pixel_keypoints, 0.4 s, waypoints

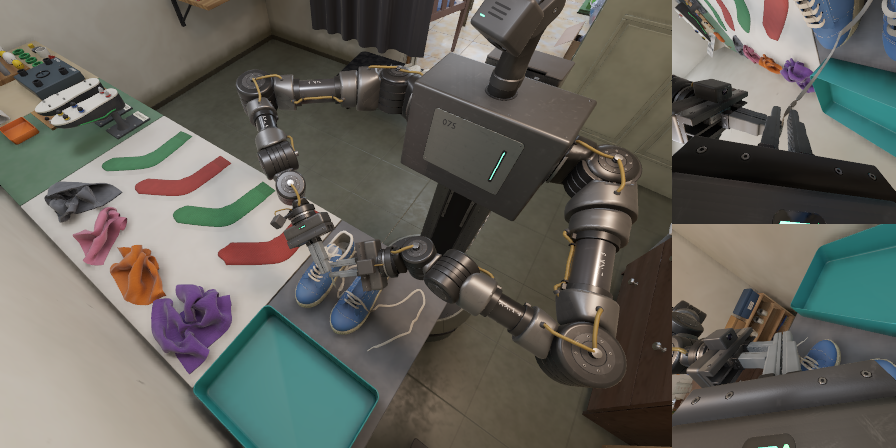R -26 103 737, 40 91 -12, -83 41 38, 1. L -5 110 756, -90 18 40, 16 98 -7, 12. Base. Camera 920, -4 -56 -83

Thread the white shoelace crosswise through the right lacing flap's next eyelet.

R468495500490562501485566497 L544557500498573500496561499 B500500500
